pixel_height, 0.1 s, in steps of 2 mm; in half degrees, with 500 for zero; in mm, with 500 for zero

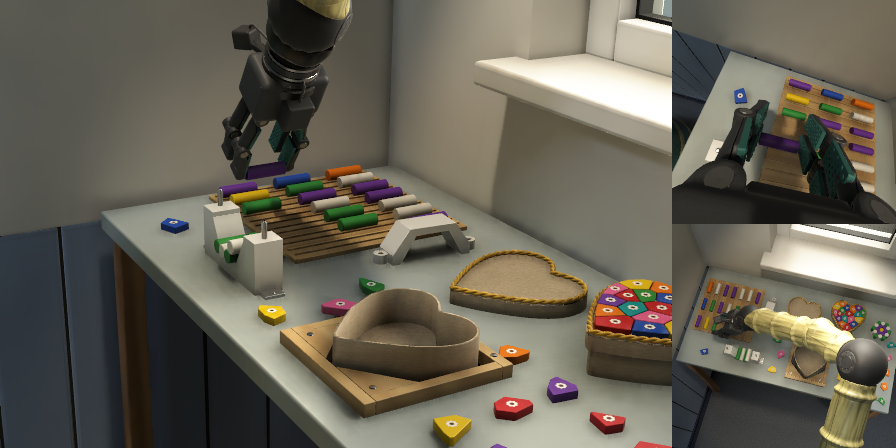R -85 390 1274, -26 82 51, 88 -2 48, 50. Camera 1295, 1 35 94, 100 -1 0

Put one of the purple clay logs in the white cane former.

R249152459499499500499
